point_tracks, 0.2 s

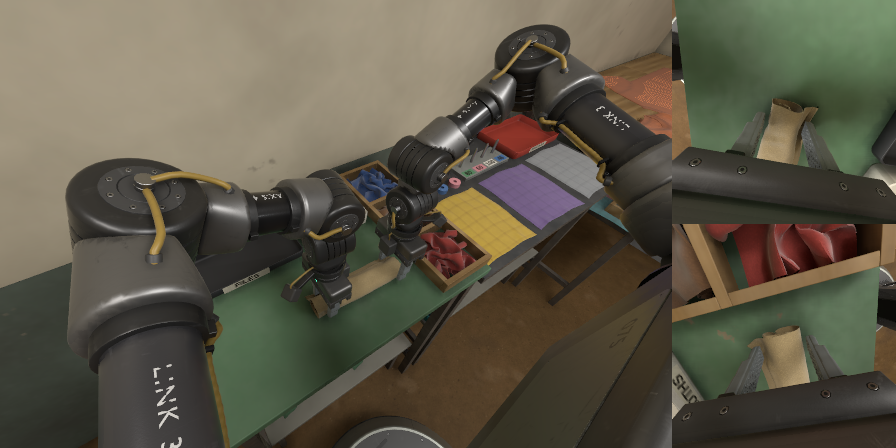R 134 96 717, -4 68 74, 53 64 -56, 58. L -24 163 648, -5 67 74, -53 -64 55, 50. Base. Camera 615, 5 -67 -74
0: (401.3, 230.2, 0.628)
1: (381.2, 252.1, 0.739)
2: (401.9, 275.5, 0.695)
10: (325.3, 267.6, 0.559)
11: (315.9, 286.8, 0.667)
12: (332.7, 312.3, 0.628)
base: (0.000, 0.000, 0.000)

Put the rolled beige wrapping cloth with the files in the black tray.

0: (400.3, 233.4, 0.636)
1: (380.4, 254.4, 0.746)
2: (401.2, 278.0, 0.702)
10: (325.2, 270.3, 0.566)
11: (315.9, 288.8, 0.674)
12: (332.5, 314.2, 0.635)
